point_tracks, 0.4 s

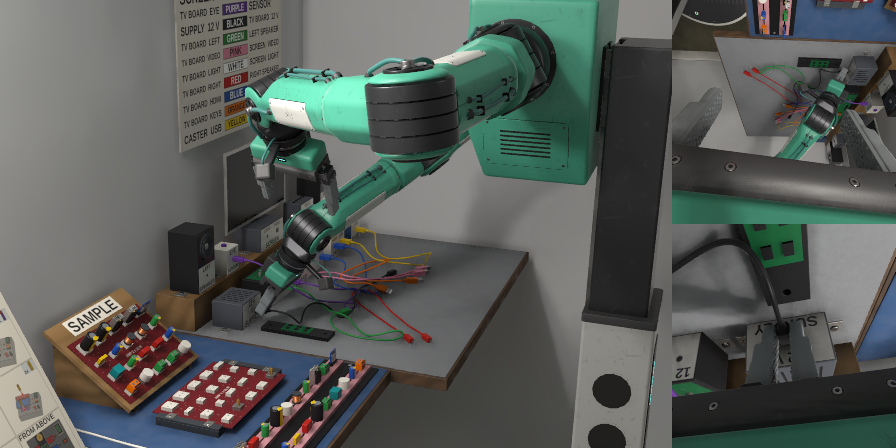R -152 175 2055, -47 77 43, -37 27 -89, 12. L -58 -42 1576, 14 69 71, -89 -23 40, 110. Base. Camera 803, 1 -96 -29
0: (288.8, 263.1, 2.003)
1: (266.2, 303.3, 2.069)
2: (259.7, 308.4, 2.041)
10: (285.9, 141.7, 1.491)
11: (264.6, 188.1, 1.602)
12: (334.6, 206.1, 1.550)
base: (0.000, 0.000, 0.000)

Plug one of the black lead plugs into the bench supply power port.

0: (283.1, 262.9, 2.009)
1: (259.0, 303.5, 2.070)
2: (254.8, 306.8, 2.052)
10: (285.2, 141.9, 1.491)
11: (264.0, 188.4, 1.603)
12: (334.0, 206.3, 1.550)
